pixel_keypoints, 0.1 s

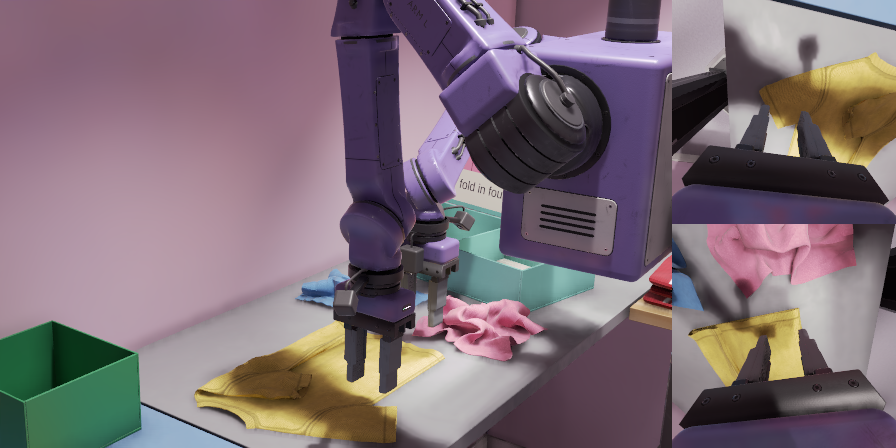R 129 136 1462, -2 96 29, 79 19 -58, 41. L 47 197 1249, -2 96 29, -80 -19 57, 41. Base. Camera 625, 2 -96 -29

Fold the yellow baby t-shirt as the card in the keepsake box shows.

R595556501575659501608675501 L551640499528758499566778499
